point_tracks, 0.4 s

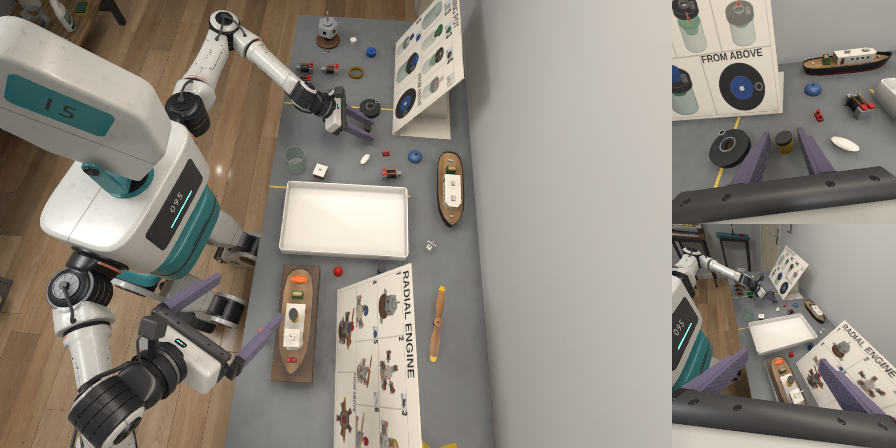R -163 137 654, 41 -32 85, 85 48 -23, 128. L 110 -306 1198, 78 24 58, 1 92 -39, 49. Base. Camera 1004, 1 -40 -92
0: (193.7, 340.3, 0.551)
1: (211.2, 278.8, 0.671)
2: (277.3, 322.5, 0.637)
10: (340.1, 114.1, 1.128)
11: (369.1, 138.0, 1.184)
12: (368.2, 120.5, 1.211)
base: (0.000, 0.000, 0.000)

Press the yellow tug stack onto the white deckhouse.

0: (193.7, 340.3, 0.552)
1: (211.2, 278.8, 0.671)
2: (277.3, 322.5, 0.637)
10: (340.3, 114.8, 1.131)
11: (368.9, 133.6, 1.194)
12: (368.5, 126.2, 1.206)
